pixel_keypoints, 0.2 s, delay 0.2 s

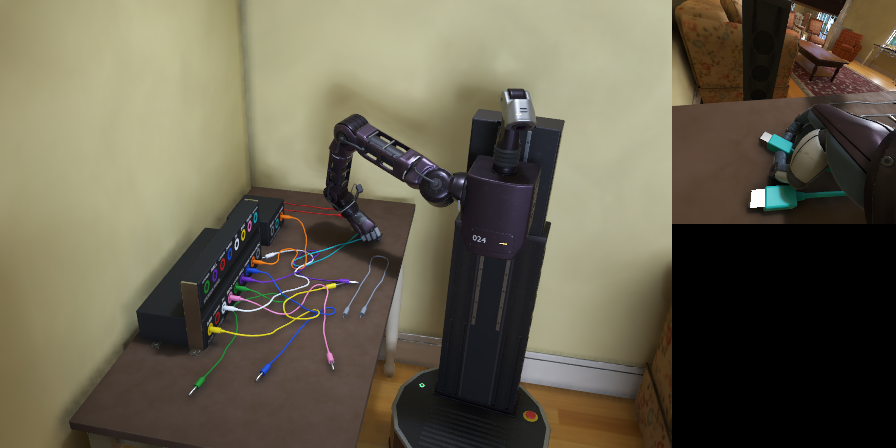R 126 47 2106, 35 67 65, 57 40 -72, 5, tips 15 26 90, 16 50 92, 6 37 59, -8 34 53, -18 33 47. Base. Camera 1054, 1 -88 -48

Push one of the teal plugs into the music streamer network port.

R525469492536505491538509494t501509496i501491495m500500497r500500498l501500498 B500500500
